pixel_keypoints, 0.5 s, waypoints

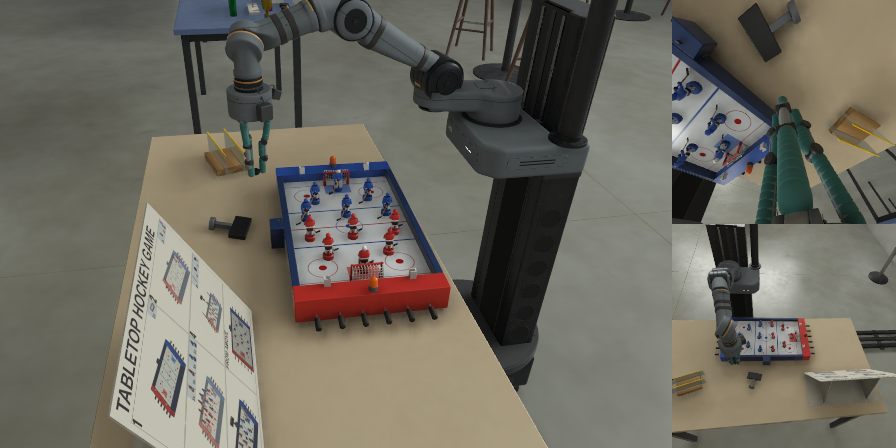R -196 -135 1336, -1 83 55, -99 8 -14, 20. Base. Camera 739, 1 -83 -55

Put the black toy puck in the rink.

R485360428492432432477434433 B500500500
